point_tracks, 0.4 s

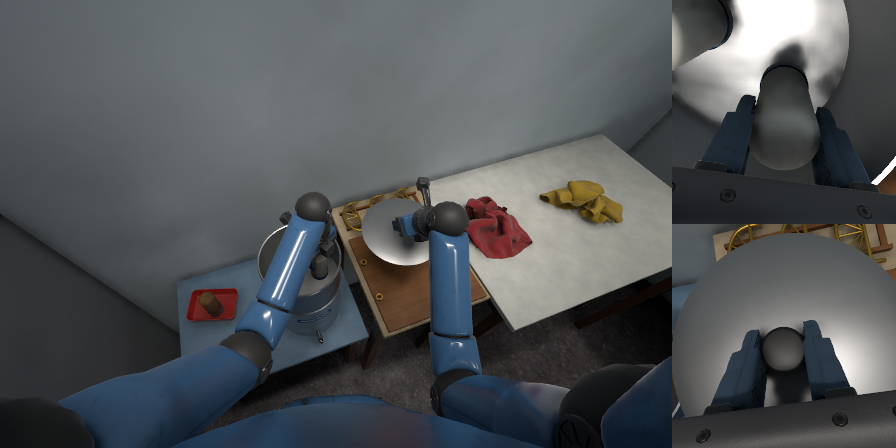R 181 -2 834, -18 2 98, 95 -26 18, 33. L -48 95 852, 0 57 82, 65 -63 43, 46. Base. Camera 1070, 0 -57 -82
0: (422.8, 220.8, 0.716)
1: (393.3, 224.7, 0.830)
2: (411.3, 219.6, 0.839)
10: (315.2, 234.0, 0.753)
11: (325.5, 249.7, 0.866)
12: (309.1, 266.0, 0.837)
base: (0.000, 0.000, 0.000)

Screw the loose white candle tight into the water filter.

0: (422.8, 220.7, 0.717)
1: (395.1, 224.0, 0.831)
2: (409.5, 220.0, 0.838)
10: (315.2, 234.6, 0.755)
11: (331.3, 257.9, 0.854)
12: (303.5, 258.3, 0.853)
